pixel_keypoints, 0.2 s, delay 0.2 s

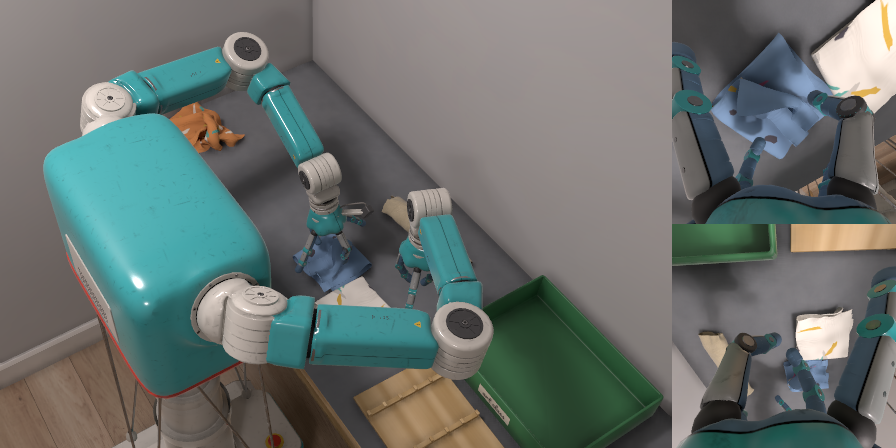R 161 109 1676, -3 65 76, -96 -22 15, 12, tips 0 -13 123, 96 0 108, 0 13 123, -95 0 109. L -11 56 1837, 10 73 67, 67 45 -59, 70, tips 0 42 123, 96 0 108, 0 -42 123, -91 0 113. Base. Camera 1484, 2 -65 -76

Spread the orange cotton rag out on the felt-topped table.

R586524500589584500571578500t500500500i499500501m500499499r499500499 L478464514508541498479523507t500500500i500500500m500500500r496500496 B500500500
